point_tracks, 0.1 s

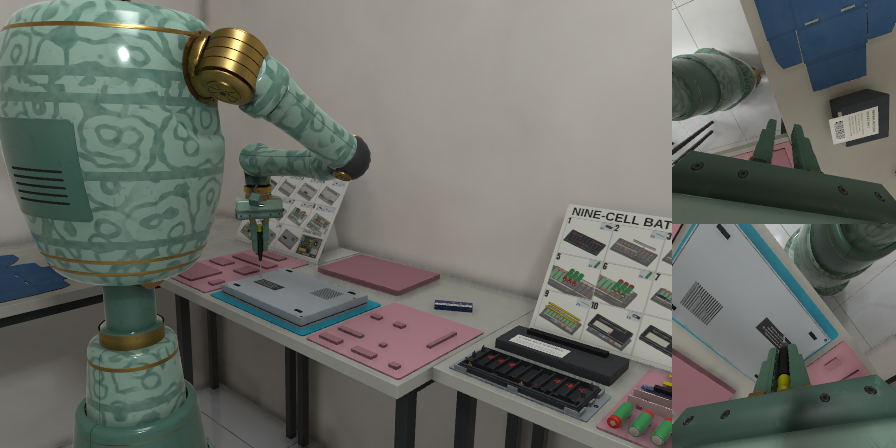R -188 54 1407, 0 97 23, -96 6 -26, 14. L -643 -37 1505, -1 97 23, -25 -23 94, 22. Base. Camera 506, 1 -97 -22
0: (257.5, 197.2, 1.379)
1: (265.8, 244.3, 1.411)
2: (252.2, 245.3, 1.402)
10: (88.4, 164.0, 1.477)
11: (93.7, 207.5, 1.525)
12: (91.3, 210.7, 1.485)
base: (0.000, 0.000, 0.000)

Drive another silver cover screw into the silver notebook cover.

0: (237.0, 196.0, 1.389)
1: (242.9, 243.0, 1.419)
2: (234.6, 243.6, 1.414)
10: (88.3, 164.0, 1.477)
11: (93.7, 207.5, 1.525)
12: (91.3, 210.7, 1.485)
